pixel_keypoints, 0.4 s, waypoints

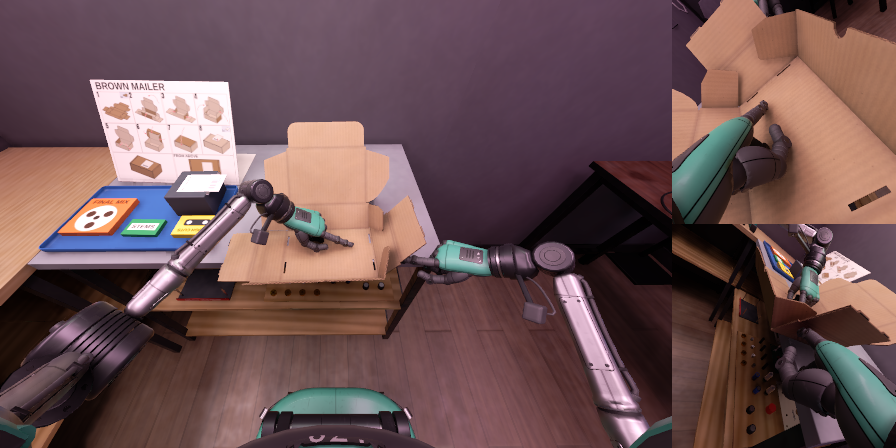R 221 130 529, -23 56 80, -88 -47 8, 0, tips 38 83 86, 27 142 99, 6 36 72, -9 33 67, -19 34 62. L -62 66 610, 0 65 76, -100 3 -3, 0, tips 35 -81 84, 26 -147 92, 5 -36 69, -9 -33 67, -20 -34 62. Base. Head 0 41. Camera 1284, 0 -66 -75

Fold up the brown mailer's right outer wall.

R601522500581567493572563494t501500500i500507490m500499500r500500501l501500500 L473495513473538509480538510t498495497i501500501m501501505r500500500l500500500
